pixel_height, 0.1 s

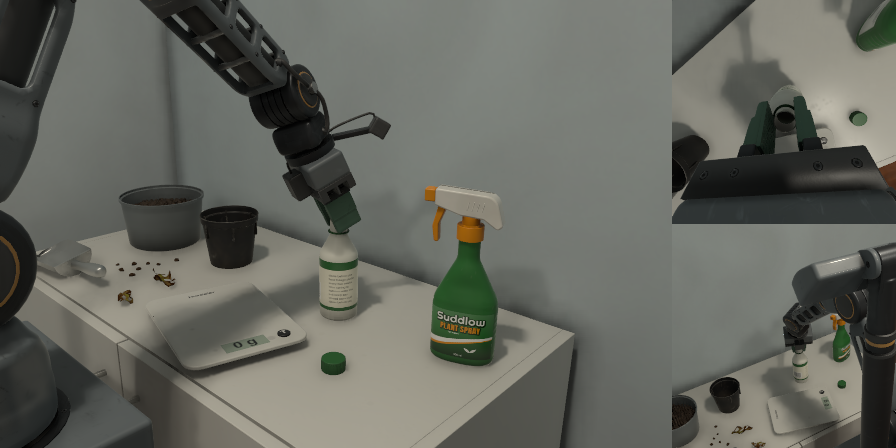R 8 259 838, 39 90 17, 39 0 -92, 24. Camera 412, 0 31 95, 100 0 0

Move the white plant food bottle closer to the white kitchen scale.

R340216152500500500540
